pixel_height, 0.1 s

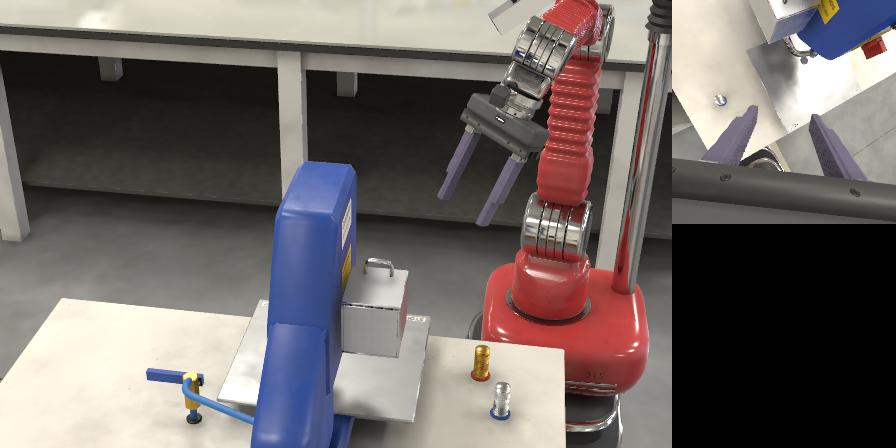R 201 801 1435, -39 91 -13, -69 -20 70, 70. Camera 1135, 0 50 86, 100 0 0

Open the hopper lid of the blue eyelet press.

R456210339491518511488
